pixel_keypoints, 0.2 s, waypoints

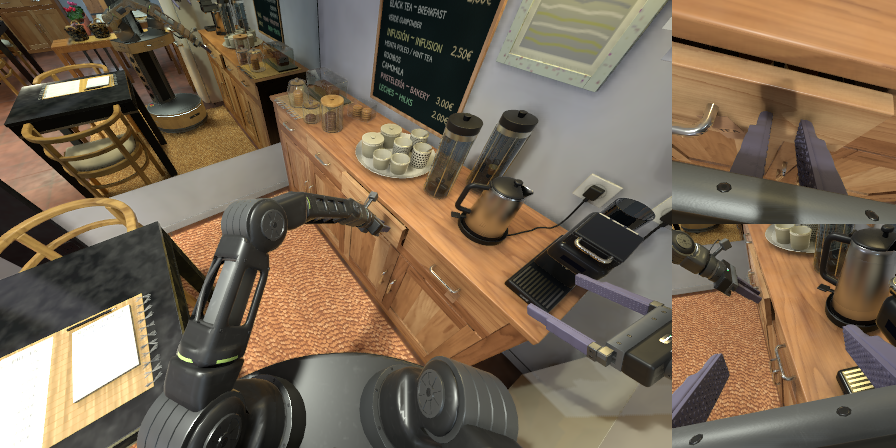R 427 139 459, -29 -31 91, 89 -44 13, 110. L 184 8 931, 58 17 80, 54 64 -54, 24. Camera 1511, 0 -64 -77

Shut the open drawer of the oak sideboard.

R814679501695632501747583501 L537489509554503509547492508
